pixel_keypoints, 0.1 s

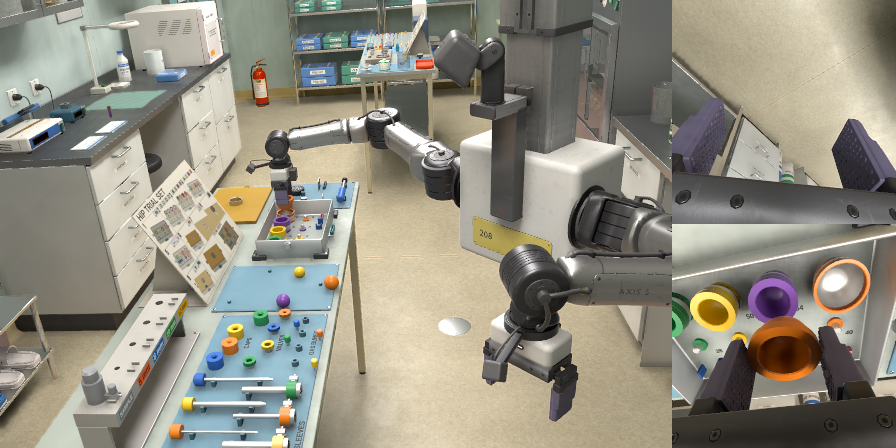R -162 -84 2021, 8 91 41, 10 -42 90, 57. L 266 228 895, 8 91 42, -63 -28 73, 94. Base. Camera 864, -8 -91 -42

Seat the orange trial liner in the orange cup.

R442400522445459525449448520 L693635500 B500500500
